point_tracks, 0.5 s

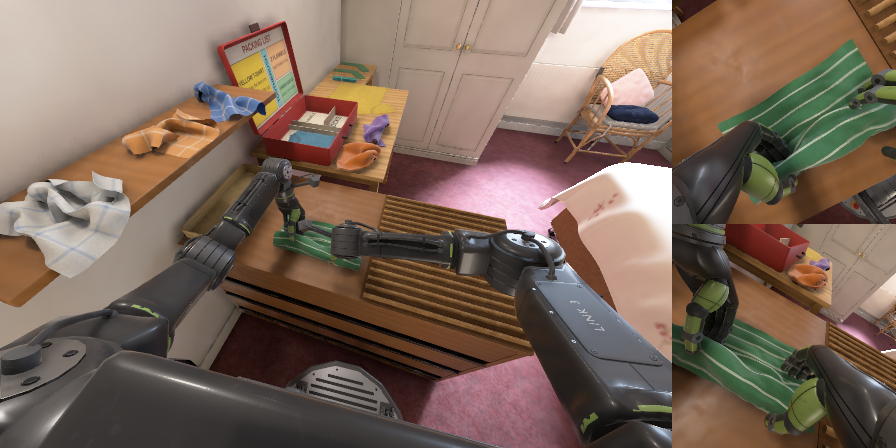R 2 78 684, -20 61 76, 31 -70 64, 65, tips 15 7 125, 21 87 125, 3 87 125, -12 87 122, -27 89 109. L -130 44 724, -3 100 6, -22 5 -97, 27, tips 15 -26 124, 21 -67 125, 4 -68 125, -12 -78 122, -27 -65 109. Base. Head 12 50. Camera 1314, 0 -64 -77
0: (345.0, 224.6, 0.593)
1: (331.3, 259.8, 0.657)
2: (339.9, 238.2, 0.712)
3: (0.015, 0.007, 0.125)
4: (0.021, 0.087, 0.125)
5: (0.003, 0.087, 0.125)
6: (-0.012, 0.087, 0.122)
7: (-0.027, 0.089, 0.109)
10: (295.7, 199.2, 0.717)
11: (291.9, 237.3, 0.702)
12: (297.6, 235.7, 0.747)
13: (0.015, -0.026, 0.124)
14: (0.021, -0.067, 0.125)
15: (0.004, -0.068, 0.125)
16: (-0.012, -0.078, 0.122)
17: (-0.027, -0.065, 0.109)
base: (0.000, 0.000, 0.000)
head: (0.208, 0.872)

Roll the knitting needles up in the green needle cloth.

0: (339.9, 239.7, 0.575)
1: (330.9, 265.0, 0.669)
2: (339.3, 239.2, 0.702)
3: (0.015, 0.006, 0.125)
4: (0.021, 0.088, 0.125)
5: (0.004, 0.087, 0.125)
6: (-0.012, 0.088, 0.122)
10: (295.7, 199.4, 0.718)
11: (291.9, 237.4, 0.702)
12: (297.6, 235.8, 0.747)
13: (0.015, -0.026, 0.125)
14: (0.021, -0.068, 0.125)
15: (0.004, -0.069, 0.125)
17: (-0.027, -0.066, 0.109)
head: (0.206, 0.872)
